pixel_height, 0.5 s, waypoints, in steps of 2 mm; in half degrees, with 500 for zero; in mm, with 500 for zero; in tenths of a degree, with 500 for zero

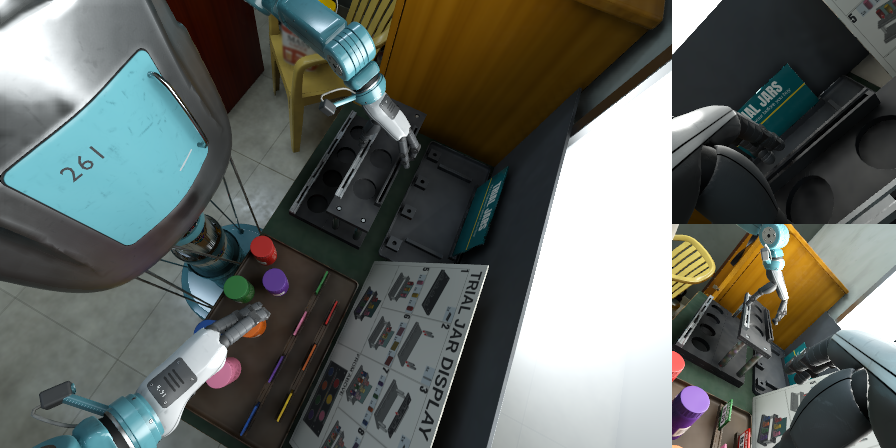R -120 490 -1, 24 94 24, 66 -34 67, 96, tips 15 -12 123, 21 106 124, 4 106 125. L 148 560 389, 6 100 -4, -89 7 45, 92, tips 15 5 124, 21 -105 124, 4 -100 125. Base. Camera 1578, 7 93 36, 100 -7 0

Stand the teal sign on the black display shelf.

L403151519496500490492t500502500i500498500m500523500
